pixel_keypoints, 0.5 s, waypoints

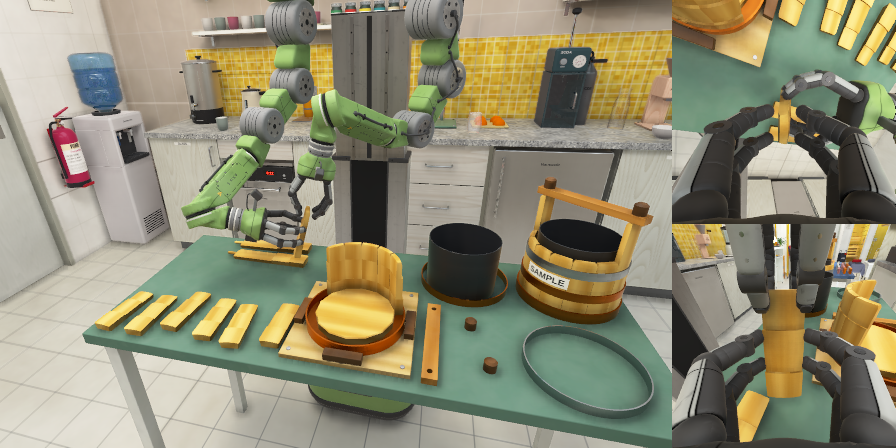R -95 18 989, 97 18 16, 7 42 -90, 39, tips 18 -27 146, 18 28 146, -18 27 146, -18 -28 146. L -72 -36 965, -22 88 41, -97 -17 -16, 23, tips 19 20 147, 18 -19 147, -18 -20 147, -18 21 147. Base. Camera 1370, -4 -90 -43

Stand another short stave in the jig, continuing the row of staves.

R417496500463503493463514507t500508499i500488497m500487497r500513497 L480413502467478503475481500t500489500i500511500m500509500r500489500
